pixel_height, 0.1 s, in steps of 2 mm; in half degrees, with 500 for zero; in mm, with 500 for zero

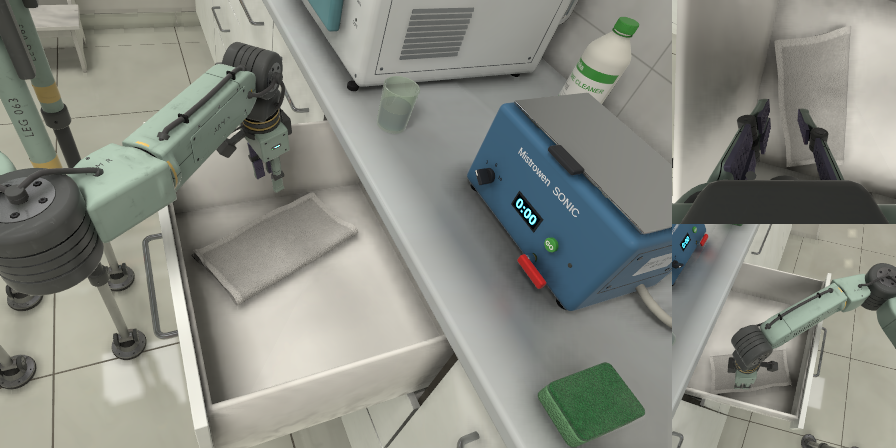R -38 612 642, 13 98 16, 58 5 -81, 36. Camera 1380, 11 75 65, 99 -14 0

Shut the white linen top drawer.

R254163403494495505505
